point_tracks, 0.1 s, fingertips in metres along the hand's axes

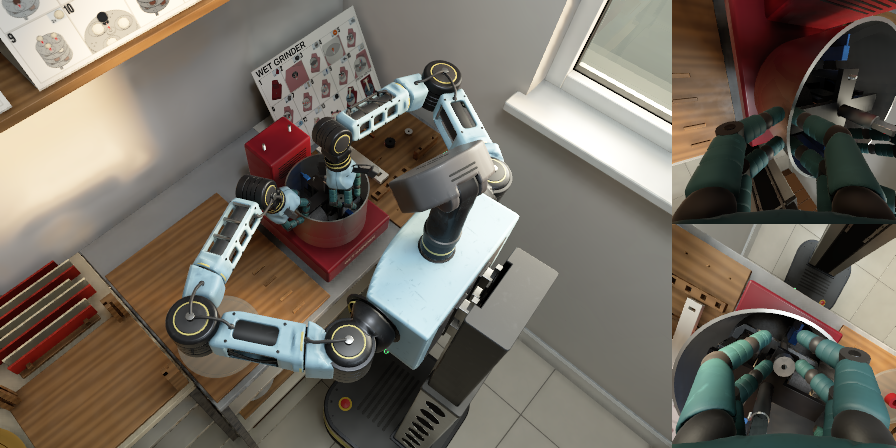R 29 -66 1314, 17 56 81, -24 82 -51, 25, tips 19 -20 131, 19 21 131, -19 20 132, -19 -20 131. L -97 -27 1304, 31 18 93, 62 -78 -6, 0, tips 19 8 131, 19 -7 131, -19 -6 130, -19 8 131. Base. Camera 1311, 1 -52 -85
0: (338.8, 165.7, 1.216)
1: (348.8, 189.6, 1.325)
2: (344.7, 203.9, 1.302)
3 thumb: (0.019, -0.020, 0.131)
4 index: (0.019, 0.021, 0.131)
5 middle: (-0.019, 0.020, 0.132)
6 ring: (-0.019, -0.020, 0.131)
10: (275.8, 201.7, 1.192)
11: (298.4, 208.9, 1.303)
12: (293.4, 215.2, 1.304)
13 thumb: (0.019, 0.008, 0.131)
14 index: (0.019, -0.007, 0.131)
15 middle: (-0.019, -0.006, 0.130)
16 ring: (-0.019, 0.008, 0.131)
base: (0.000, 0.000, 0.000)

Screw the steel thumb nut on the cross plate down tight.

0: (338.8, 166.5, 1.214)
1: (347.6, 190.1, 1.323)
2: (346.5, 202.0, 1.305)
3 thumb: (0.019, -0.014, 0.131)
4 index: (0.019, 0.017, 0.132)
5 middle: (-0.019, 0.019, 0.132)
6 ring: (-0.019, -0.019, 0.131)
10: (275.0, 202.0, 1.190)
11: (297.9, 209.0, 1.301)
12: (292.9, 215.3, 1.303)
13 thumb: (0.019, -0.008, 0.123)
14 index: (0.018, 0.013, 0.120)
15 middle: (-0.020, 0.013, 0.120)
16 ring: (-0.020, -0.018, 0.114)
